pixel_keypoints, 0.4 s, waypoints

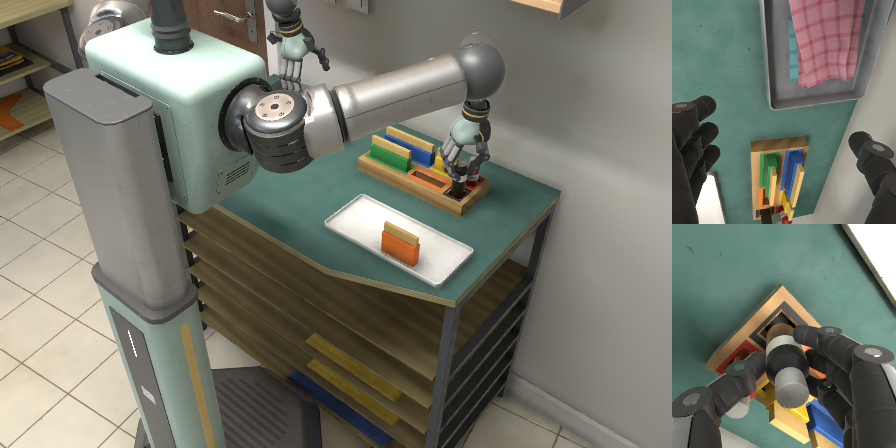R 301 -130 1570, -8 78 62, -98 5 -18, 29, tips 0 -22 145, 23 16 146, 0 24 147, -23 17 146. L -68 -381 1730, 27 67 69, 61 -67 42, 110, tips 0 65 145, 23 -62 147, 0 -63 146, -23 -63 147. Base. Camera 1016, -1 -77 -64

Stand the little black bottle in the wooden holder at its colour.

R633358505629422503616423505t500503499i500500500m500493498r500501500 L459225500490262501457306499t500500500i500500500m500500500r500501500 B500500500
